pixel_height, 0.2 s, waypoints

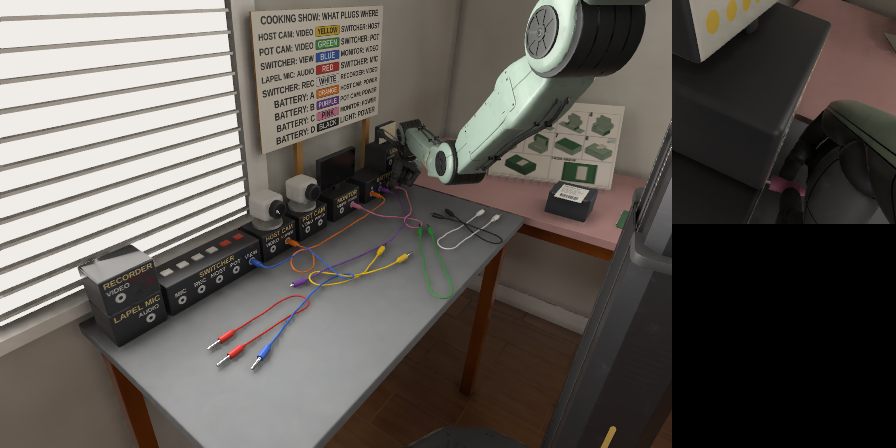R 203 614 1376, -37 93 4, 61 21 76, 0, tips 15 43 128, 24 67 131, 8 55 75, -14 52 67. Base. Camera 635, 0 48 88, 100 -1 0

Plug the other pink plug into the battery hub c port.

R390186022501499500500t510522488i505478485m500500500r500500500 B500500500
